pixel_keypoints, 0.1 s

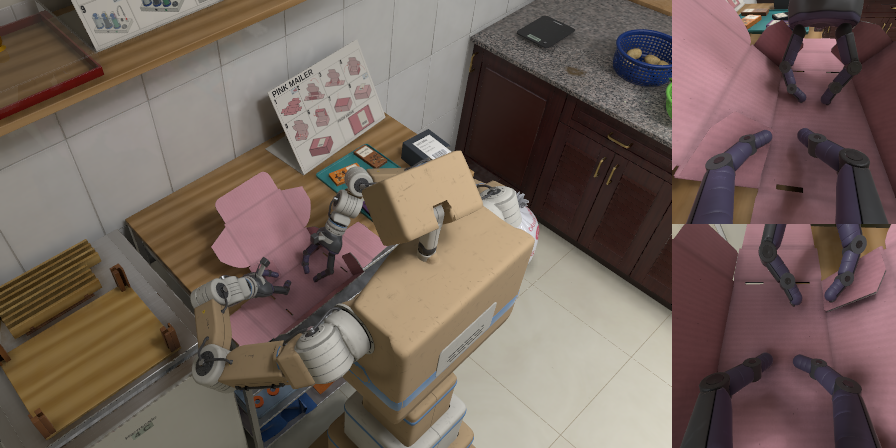R -70 143 1840, -44 84 31, -67 -54 51, 22, tips 0 -21 145, 0 18 145. L -157 157 1806, 48 -7 87, 79 46 -40, 29, tips 0 24 146, 0 -21 146. Base. Camera 1484, 0 -67 -75

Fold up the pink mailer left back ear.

R493523502482582501470568504t500498501i500504502 L419589504451588503437573505t500500500i500498501 B500500500
